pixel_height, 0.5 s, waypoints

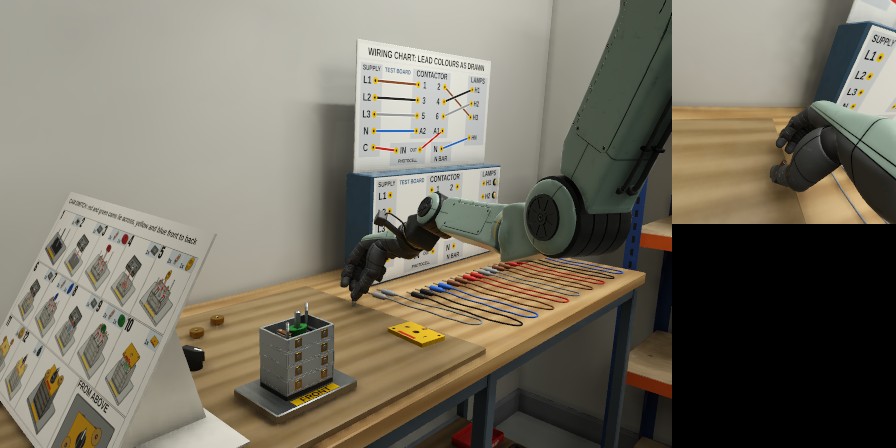R 44 346 1107, -47 88 2, -22 -14 97, 31, tips 19 31 149, 30 81 150, 9 82 150, -13 48 79. Base. Camera 399, 0 19 98, 100 -2 0

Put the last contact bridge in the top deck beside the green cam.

R353294036500498499499t500500500i500500500m500500500r500500500 B500500500
